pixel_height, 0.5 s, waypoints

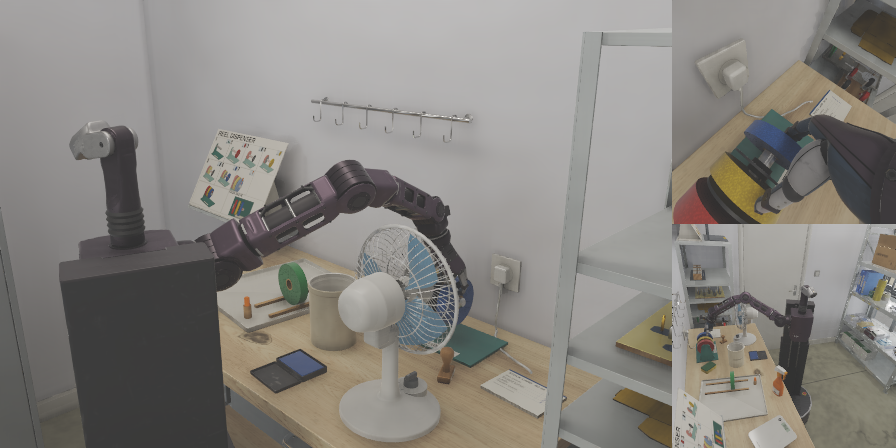R 262 613 1442, -12 87 48, 72 42 -56, 77, tips 12 -6 104, 20 84 105, 5 84 105, -8 34 55, -18 33 50. Base. Camera 783, 0 31 95, 100 1 0

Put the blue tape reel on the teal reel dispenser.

R437277168501500501501t500500500i499500500m500500500r500500500l500500500 B500500500
